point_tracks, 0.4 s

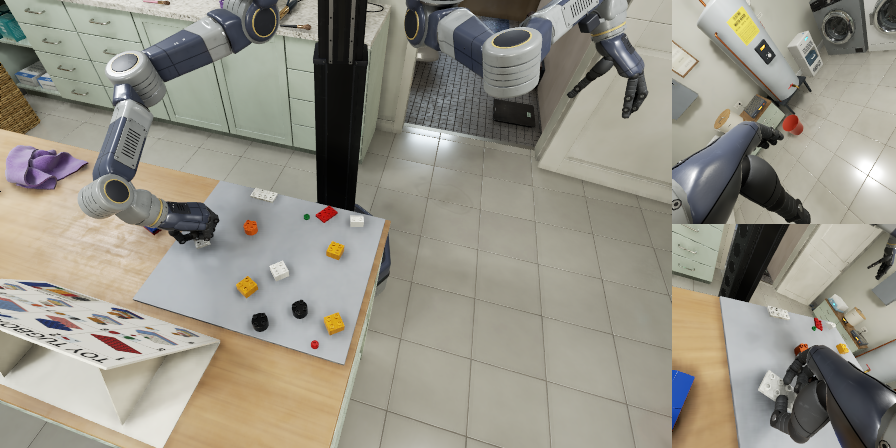R -313 30 853, 0 64 77, 87 -39 32, 8, tips 17 30 106, 18 61 108, 7 44 69, -10 41 61, -22 40 55. L 594 -274 830, -2 65 76, -76 -50 41, 96, tips 15 12 123, 21 -106 124, 4 -106 125, -13 -107 122, -28 -104 102. Base. Camera 702, 2 -65 -76
0: (183.0, 200.6, 0.760)
1: (193.8, 238.4, 0.848)
2: (205.6, 233.6, 0.857)
3: (0.017, 0.030, 0.106)
4: (0.018, 0.061, 0.108)
5: (0.007, 0.044, 0.069)
6: (-0.010, 0.041, 0.061)
7: (-0.022, 0.040, 0.055)
10: (632.2, 47.3, 0.739)
11: (572.2, 92.2, 0.854)
12: (626.6, 111.0, 0.806)
13: (0.015, 0.012, 0.123)
14: (0.021, -0.106, 0.124)
15: (0.004, -0.106, 0.125)
16: (-0.013, -0.107, 0.122)
17: (-0.028, -0.104, 0.102)
base: (0.000, 0.000, 0.000)

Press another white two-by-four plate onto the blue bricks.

0: (166.2, 185.4, 0.755)
1: (179.1, 224.2, 0.845)
2: (190.5, 221.6, 0.850)
3: (0.017, 0.031, 0.106)
4: (0.019, 0.058, 0.106)
5: (0.007, 0.044, 0.068)
7: (-0.021, 0.040, 0.055)
10: (632.3, 47.2, 0.739)
11: (572.3, 92.1, 0.854)
12: (626.7, 110.9, 0.806)
